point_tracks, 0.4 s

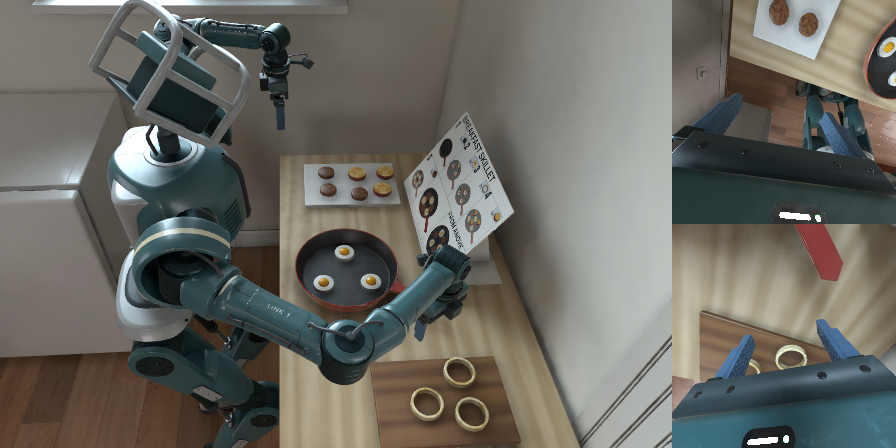R 222 225 1175, -2 70 71, 79 -42 44, 87. L -155 -302 1418, -3 71 70, 17 70 -70, 110. Base. Camera 1068, 3 -71 -70
0: (442.7, 290.5, 1.090)
1: (416.6, 335.3, 1.152)
2: (450.1, 311.2, 1.199)
10: (275.7, 71.4, 1.334)
11: (280.1, 125.4, 1.373)
12: (275.9, 99.1, 1.463)
base: (0.000, 0.000, 0.000)

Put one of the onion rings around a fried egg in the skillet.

0: (470.6, 321.9, 1.053)
1: (441.4, 365.8, 1.116)
2: (476.6, 341.3, 1.161)
